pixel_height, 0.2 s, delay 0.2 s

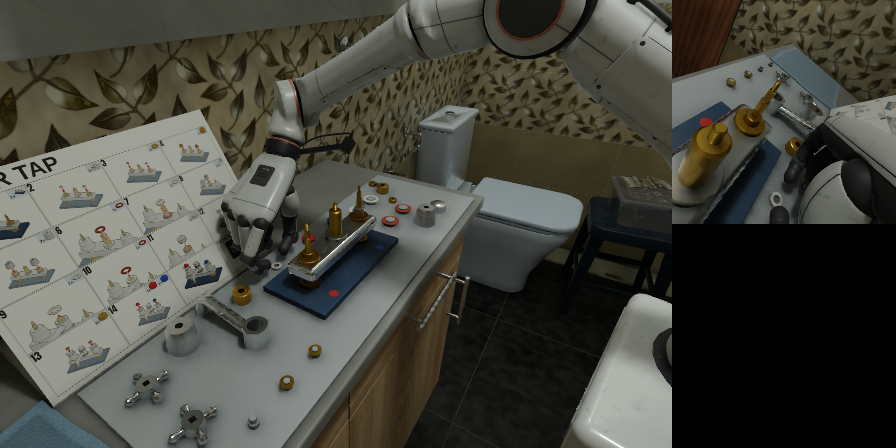R -123 431 584, -1 100 0, -47 -1 -88, 17, tips 24 39 155, 24 94 156, 9 61 105, -14 57 94, -30 56 84. Base. Camera 453, -1 52 86, 100 2 0

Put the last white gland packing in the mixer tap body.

R273263017501494499501t500500500i500500500m500500500r500500499l500500500 B500500500
